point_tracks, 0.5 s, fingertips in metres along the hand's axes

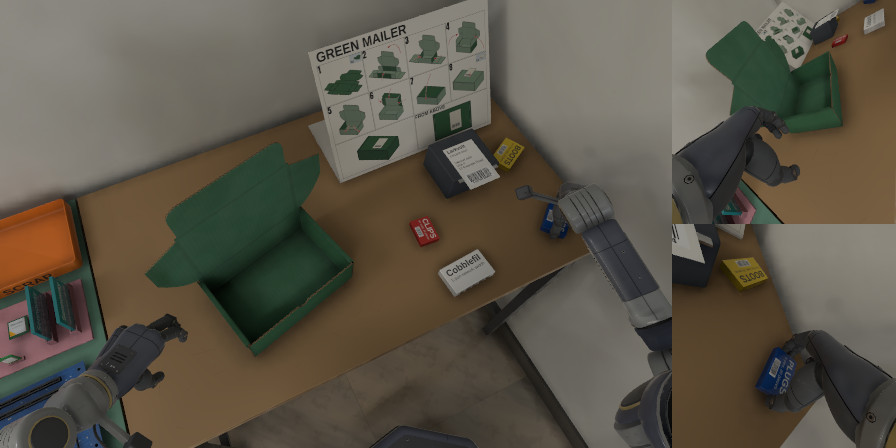R 491 -13 988, 15 52 84, 44 -80 42, 68, tips 15 4 124, 24 88 125, 6 88 125, -10 41 66, -21 39 59. L -275 216 732, 7 30 95, -35 90 -26, 53, tips 15 -13 124, 24 -81 125, 6 -81 125, -10 -40 66, -21 -39 60. Base. Camera 883, -1 -47 -88
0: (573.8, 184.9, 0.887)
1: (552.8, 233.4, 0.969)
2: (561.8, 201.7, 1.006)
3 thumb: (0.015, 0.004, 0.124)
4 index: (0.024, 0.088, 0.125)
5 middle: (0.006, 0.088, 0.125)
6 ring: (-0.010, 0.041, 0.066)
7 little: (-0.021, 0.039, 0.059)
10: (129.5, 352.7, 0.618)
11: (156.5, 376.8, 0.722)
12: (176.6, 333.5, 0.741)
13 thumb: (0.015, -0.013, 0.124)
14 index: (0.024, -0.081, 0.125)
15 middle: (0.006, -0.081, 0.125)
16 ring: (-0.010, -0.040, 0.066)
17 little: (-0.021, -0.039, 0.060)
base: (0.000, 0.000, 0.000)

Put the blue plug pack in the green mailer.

0: (577.9, 180.6, 0.872)
1: (557.2, 227.1, 0.958)
2: (564.4, 201.3, 0.988)
3 thumb: (0.017, 0.034, 0.121)
4 index: (0.023, 0.073, 0.125)
5 middle: (0.006, 0.073, 0.123)
6 ring: (-0.010, 0.040, 0.060)
7 little: (-0.021, 0.039, 0.054)
10: (129.5, 352.6, 0.618)
11: (156.5, 376.7, 0.722)
12: (176.7, 333.3, 0.741)
16 ring: (-0.010, -0.040, 0.067)
